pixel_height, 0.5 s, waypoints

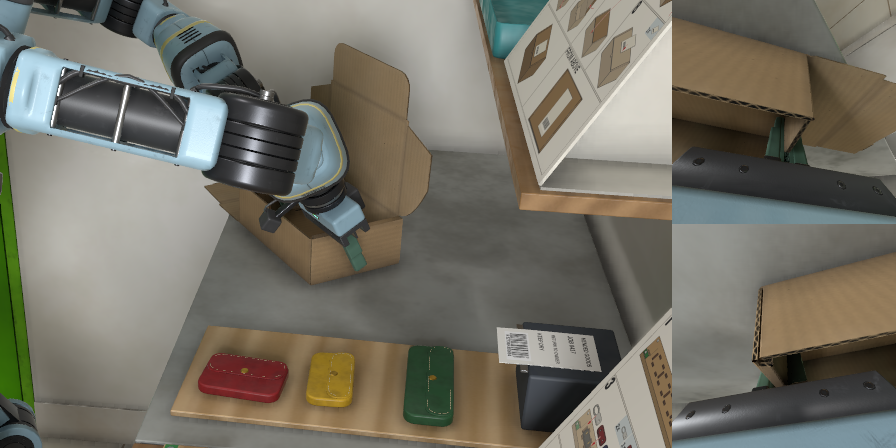R 56 668 1276, 39 89 23, -52 0 86, 9. L -58 668 1478, 36 91 22, -52 1 85, 3. Base. Camera 694, 2 43 90, 100 -4 0

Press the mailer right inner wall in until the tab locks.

R356253031501498497515 L282204016499500501497 B500500500
